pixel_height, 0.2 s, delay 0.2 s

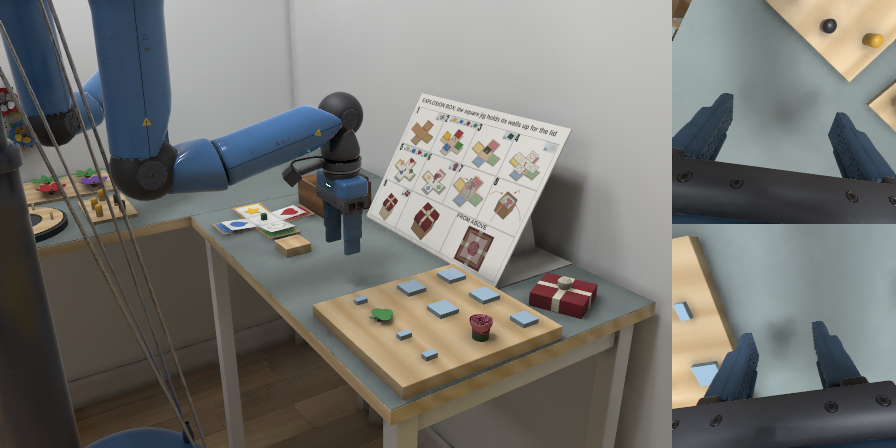R -2 448 1037, -1 100 1, -50 -1 87, 54. L -471 405 1520, 0 100 0, -86 0 51, 94. Base. Camera 533, -1 37 93, 100 3 0

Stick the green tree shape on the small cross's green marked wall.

R364265084499501499500 L147150128 B500500500
